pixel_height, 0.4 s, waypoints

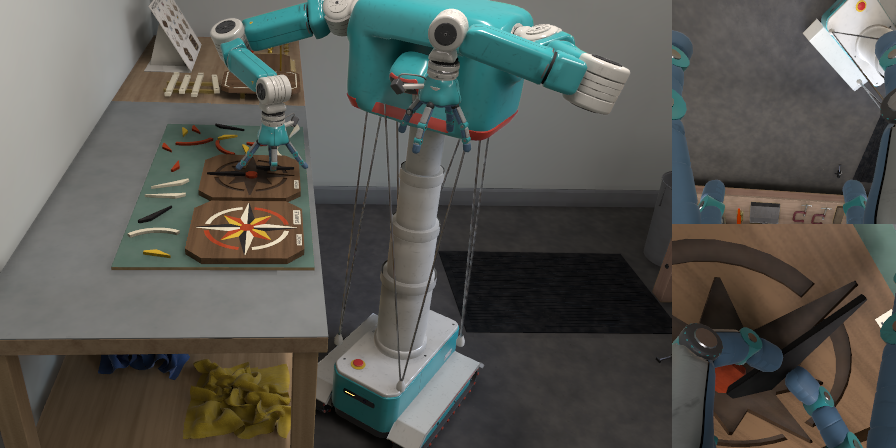R -128 746 1575, -1 100 0, 17 0 -99, 8, tips 0 -11 112, 87 0 116, 0 11 112, -88 0 116. L 225 500 1238, 0 100 0, -82 0 57, 126, tips 0 73 123, 73 0 123, 0 -73 123, -73 0 123. Base. Camera 793, 3 50 87, 100 -5 0

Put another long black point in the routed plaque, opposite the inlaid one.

R273170040500500500492t500504497i503500497m500495496r497500498 L433136293 B500500500
